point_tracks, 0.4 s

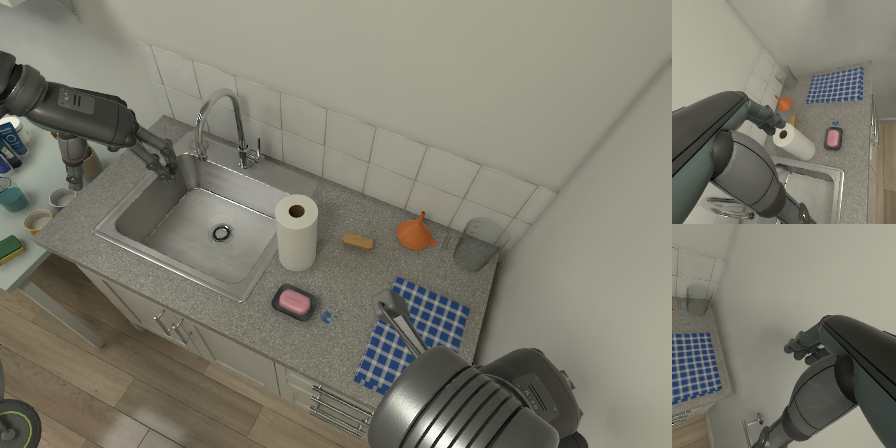R 149 195 436, -7 56 82, 93 -25 26, 114, tips 18 -13 147, 25 124 148, 5 125 149, -15 125 145, -33 123 122. L -337 -73 645, -11 54 83, -96 15 -23, 114, tips 18 13 147, 28 -124 148, 7 -124 149, -12 -48 79, -25 -46 71. Camera 1088, 7 -56 -83
0: (526.0, 377.1, 0.337)
1: (419.2, 429.3, 0.419)
2: (525.2, 382.8, 0.453)
3: (0.018, -0.013, 0.147)
4: (0.025, 0.124, 0.148)
5: (0.005, 0.125, 0.149)
6: (-0.015, 0.125, 0.145)
7: (-0.033, 0.123, 0.122)
10: (93.5, 119.3, 0.545)
11: (75.4, 181.8, 0.630)
12: (167.1, 171.6, 0.660)
13: (0.018, 0.013, 0.147)
14: (0.028, -0.124, 0.148)
15: (0.007, -0.124, 0.149)
16: (-0.012, -0.048, 0.079)
17: (-0.025, -0.046, 0.071)

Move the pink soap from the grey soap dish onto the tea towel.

0: (525.7, 376.9, 0.337)
1: (419.0, 429.1, 0.419)
2: (525.0, 382.6, 0.453)
10: (146.0, 135.2, 0.619)
11: (122.8, 184.0, 0.708)
12: (203.2, 181.9, 0.732)
16: (-0.012, -0.047, 0.079)
